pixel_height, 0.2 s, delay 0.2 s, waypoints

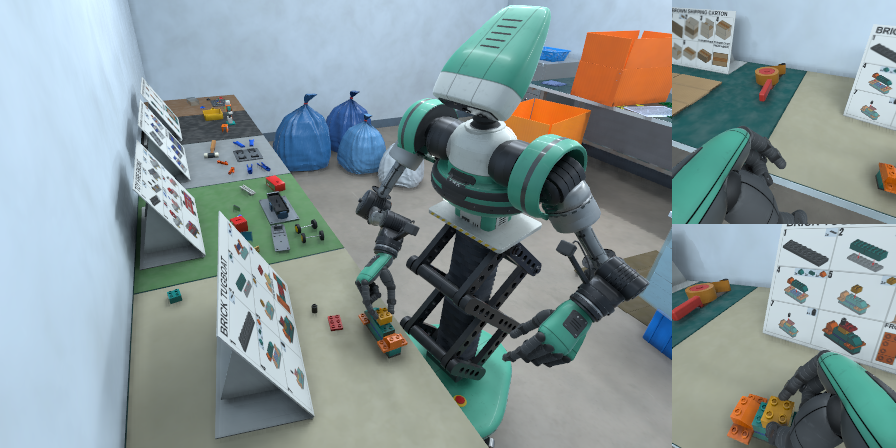R 110 673 721, 26 79 -56, -91 0 -42, 14, tips 15 26 124, 15 66 125, 7 45 63, -10 42 56, -22 41 51. L 338 600 552, -51 80 32, 54 0 84, 33, tips 15 -14 125, 15 -80 125, 7 -44 74, -10 -40 66, -21 -40 59. Base. Camera 754, 0 51 86, 100 0 0

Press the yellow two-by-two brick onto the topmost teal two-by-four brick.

R381312077501501499487t503531488i506468486m500499501r499501500l500501500 L511344154500500500501t500500500i500500500m500500500r500500500l500500499 B500500500
